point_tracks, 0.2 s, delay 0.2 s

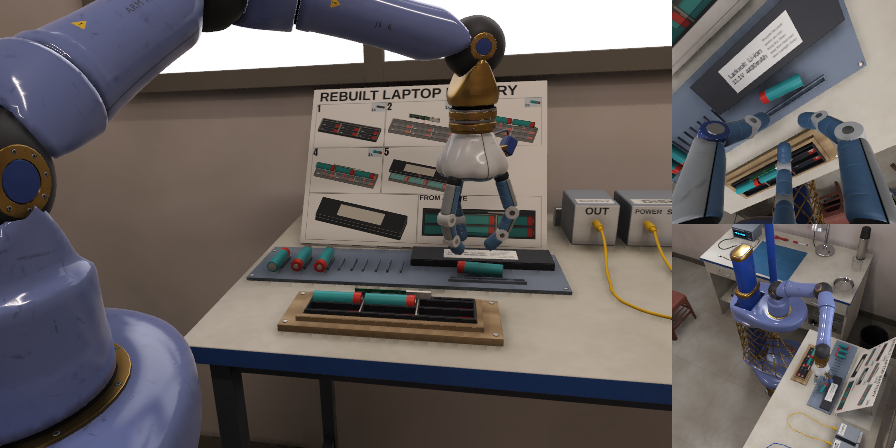R 186 20 708, 6 95 31, 21 29 -93, 38, tips 0 -27 146, 23 13 147, -23 14 147. Base. Camera 315, -5 -95 -31
0: (470.7, 151.6, 0.671)
1: (459.8, 231.0, 0.735)
2: (478.7, 244.3, 0.681)
3: (0.000, -0.027, 0.146)
4: (0.023, 0.013, 0.147)
5: (-0.023, 0.014, 0.147)
base: (0.000, 0.000, 0.000)

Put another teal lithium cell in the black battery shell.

0: (483.9, 163.8, 0.682)
1: (480.9, 238.1, 0.750)
2: (481.0, 254.5, 0.698)
3: (0.000, -0.028, 0.146)
4: (0.023, 0.014, 0.147)
base: (0.000, 0.000, -0.001)
